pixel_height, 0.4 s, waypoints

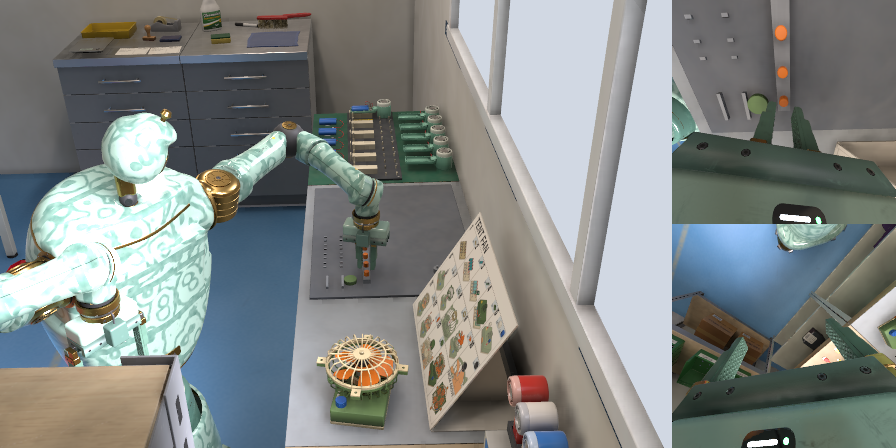R -406 835 965, 0 100 0, 63 0 78, 110. L 43 1053 1598, 0 100 1, 97 1 -26, 23. Base. Camera 1113, -2 50 86, 100 3 0

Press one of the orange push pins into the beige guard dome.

R113368278500500500500 L366263058500500500500 B500501500
